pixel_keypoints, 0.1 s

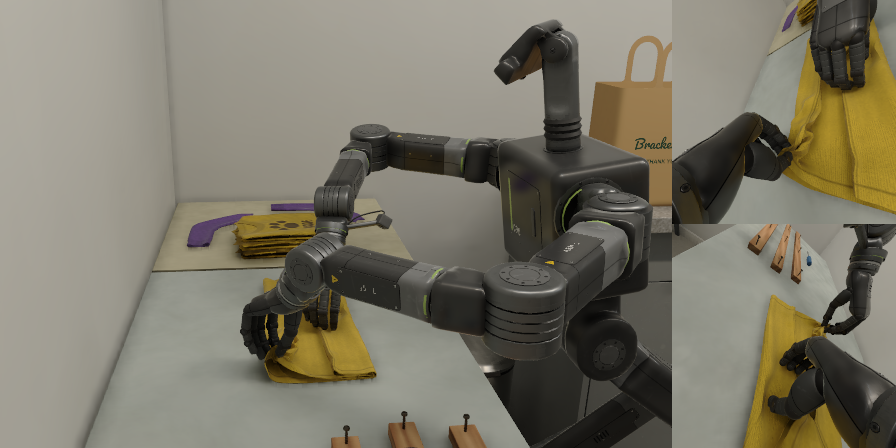R -6 177 1288, -1 95 31, -14 30 -94, 50, tips 15 14 124, 21 79 125, 4 79 126, -13 79 122, -27 82 109. L -96 209 1109, -5 95 31, 66 27 -70, 0, tips 17 -45 121, 21 -60 126, 4 -59 125, -13 -54 122, -27 -56 109. Base. Camera 587, 1 -95 -31

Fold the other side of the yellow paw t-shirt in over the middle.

R497549501499626499493647503t499501500i499500500m500501500r501500500l500500500 L447581493445685492439677493t501487495i499512496m500505498r500500500l500500500
